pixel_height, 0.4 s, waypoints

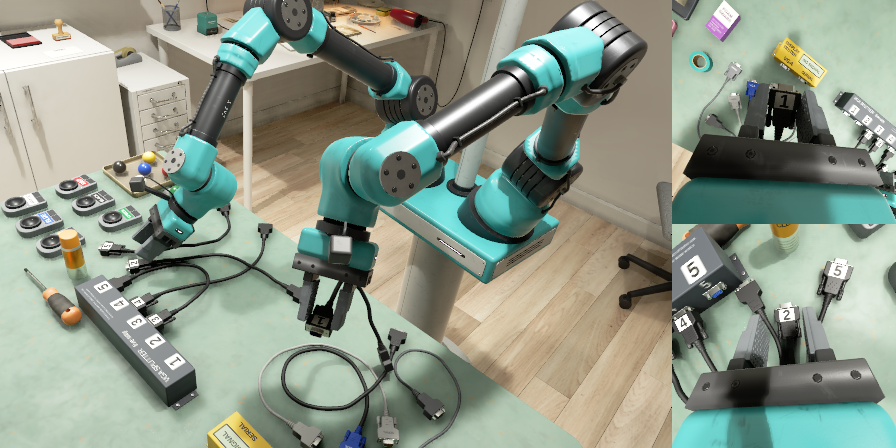R -322 709 848, -68 67 -29, -40 0 92, 40. L 30 494 481, -16 82 -54, -96 0 29, 33. Camera 765, 6 59 81, 100 -10 0

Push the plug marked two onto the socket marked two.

R134256030500501501500 L321313271500500500467
